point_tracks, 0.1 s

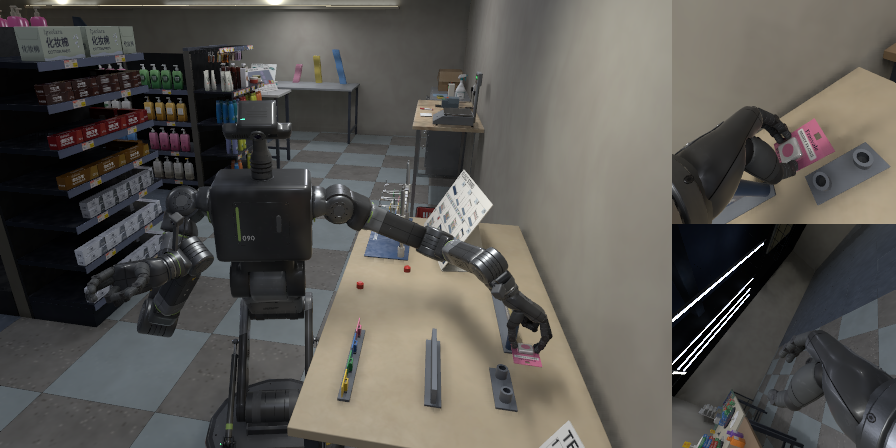R -432 132 883, 2 36 -93, -100 2 -2, 54, tips 15 12 124, 24 81 125, 7 81 125, -10 40 66, -21 40 60. L 475 301 1141, 0 97 25, -97 -6 25, 35, tips 15 -20 124, 24 -70 126, 6 -70 125, -10 -42 56, -22 -42 51. Base. Camera 827, 1 -92 -40
0: (134.7, 264.3, 0.995)
1: (130.1, 291.2, 0.884)
2: (91.6, 292.2, 0.882)
3: (0.015, 0.012, 0.124)
4: (0.024, 0.081, 0.125)
5: (0.007, 0.081, 0.125)
6: (-0.010, 0.040, 0.066)
7: (-0.021, 0.040, 0.060)
10: (530.7, 299.4, 1.111)
11: (513.9, 342.6, 1.148)
12: (537.7, 345.5, 1.134)
13: (0.015, -0.020, 0.124)
14: (0.024, -0.070, 0.126)
15: (0.006, -0.070, 0.125)
16: (-0.010, -0.042, 0.056)
17: (-0.022, -0.042, 0.051)
base: (0.000, 0.000, 0.000)

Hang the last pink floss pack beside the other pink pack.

0: (134.7, 264.2, 0.995)
1: (130.2, 291.1, 0.884)
2: (91.4, 292.1, 0.883)
5: (0.006, 0.081, 0.125)
10: (504.8, 286.4, 1.148)
11: (494.0, 331.2, 1.172)
12: (510.7, 332.6, 1.162)
13: (0.016, -0.032, 0.122)
14: (0.023, -0.063, 0.124)
15: (0.006, -0.066, 0.123)
16: (-0.010, -0.042, 0.057)
17: (-0.021, -0.042, 0.051)
